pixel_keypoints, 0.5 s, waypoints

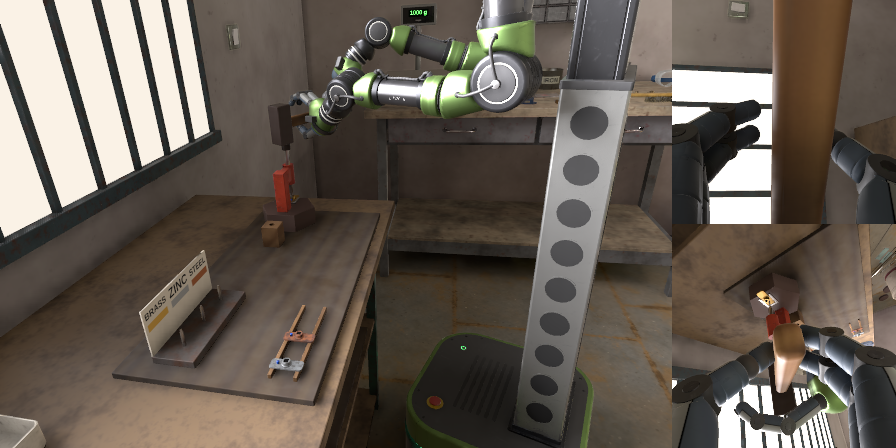R -1 -311 1240, -28 94 -17, 77 12 -63, 13, tips 0 -13 142, 12 17 147, -12 17 146. L -101 -292 1206, -59 -26 76, 5 93 36, 37, tips 0 27 146, 12 -27 146, -12 -27 147. Base. Camera 1300, -6 -91 -42

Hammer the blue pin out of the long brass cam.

R511269500495328497501328504t500526486i500474488m500475488 L487340500462352501459316499t500501500i500500500m500500500 B500500500
